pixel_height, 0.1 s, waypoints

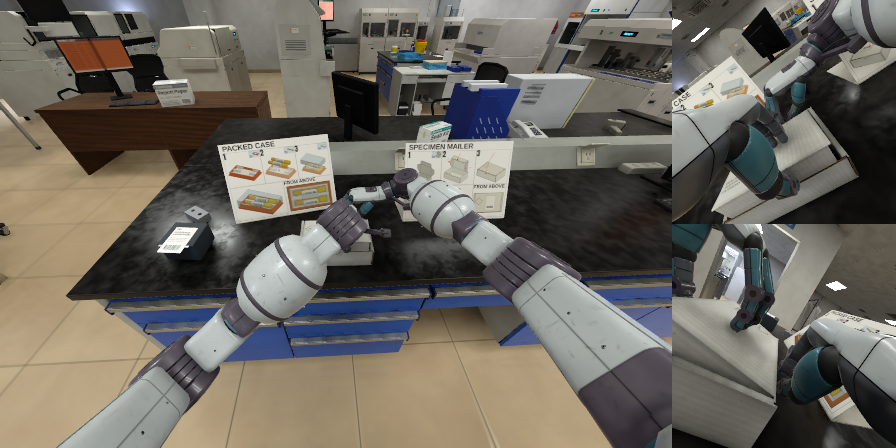R 38 568 659, -50 86 -8, -86 -50 2, 0, tips 21 50 153, 30 65 155, 6 63 154. L 32 520 514, 0 98 18, 2 18 -98, 59, tips 21 -19 153, 29 -97 155, 6 -100 155. Base. Camera 623, 0 67 74, 100 0 0

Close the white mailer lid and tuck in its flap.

R345218056t501503500i500498499m500500500 L345240091478500500504t500502500i500497500m500500500 B500500500
